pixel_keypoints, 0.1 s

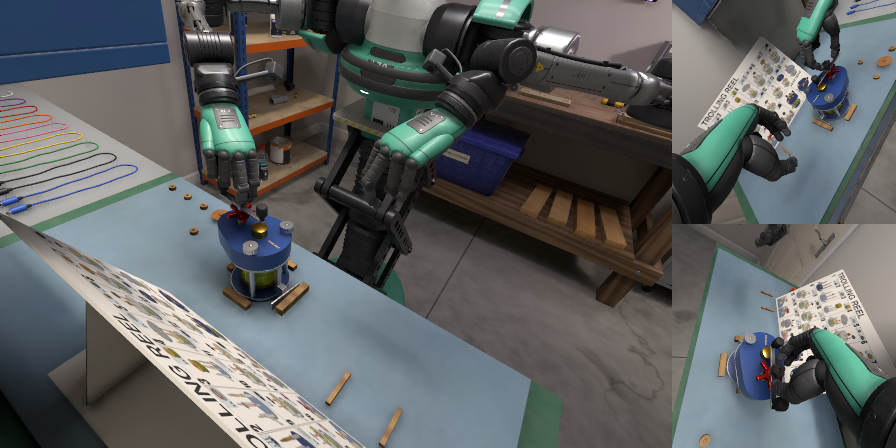R -162 -59 581, -13 80 59, 45 57 -68, 29, tips 15 25 124, 24 68 125, 7 69 125, -10 40 66, -21 39 59. L 79 -43 508, -15 79 59, 89 -15 42, 33, tips 15 -23 124, 23 -71 126, 6 -71 125, -10 -40 66, -21 -39 60. Base. Camera 525, 12 -79 -60

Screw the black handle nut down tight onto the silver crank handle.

R401345500397440490414456512t500501500i500499500m500500500r500500500l500500500 L574339500567453502536459498t500500500i500499500m500500500r500500500l501500500 B500500500
